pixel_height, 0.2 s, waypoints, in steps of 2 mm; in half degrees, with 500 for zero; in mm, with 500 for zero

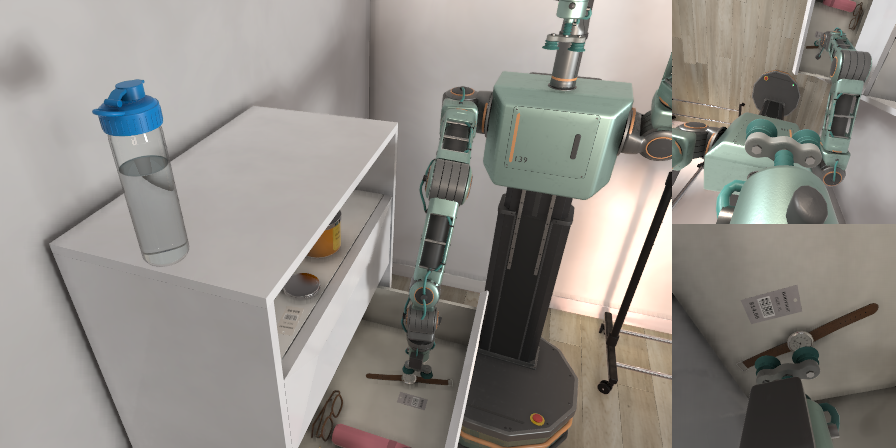R 186 1054 903, 0 100 -1, -94 0 35, 40. L 448 266 1037, 0 100 0, -91 0 41, 40. Camera 1794, -1 54 84, 100 3 0

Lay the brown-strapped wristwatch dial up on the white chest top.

R417370370500500500500 L562048764
